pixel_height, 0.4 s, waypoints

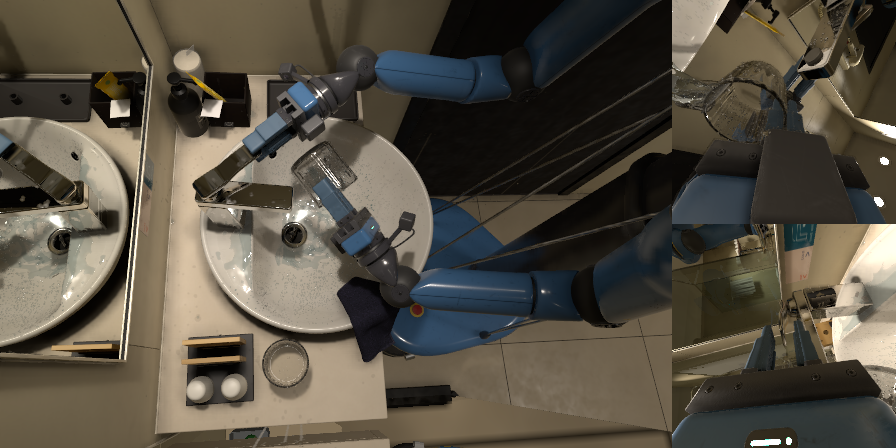R -83 663 353, -76 18 -62, 14 98 11, 28. L 34 709 304, -64 -25 73, -32 -78 -54, 7. Camera 909, 7 95 32, 100 -8 0

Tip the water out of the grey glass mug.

R255147246 L323187202500500502493
